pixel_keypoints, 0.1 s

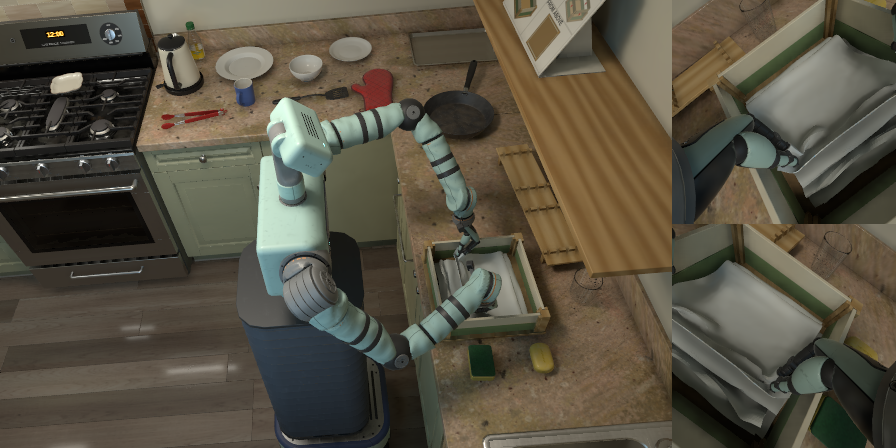R 395 241 1643, -42 41 81, 91 24 35, 0, tips 13 35 106, 18 42 105, 4 39 106. L 385 92 1771, -40 77 50, -91 -25 -34, 0, tips 14 -36 106, 18 -44 106, 4 -38 106. Base. Camera 2421, -7 -65 -76

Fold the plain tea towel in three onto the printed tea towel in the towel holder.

R662603500632622500638624500t503528487i498481491m500491495 L642498500619541500625544500t502471486i498520491m500508495
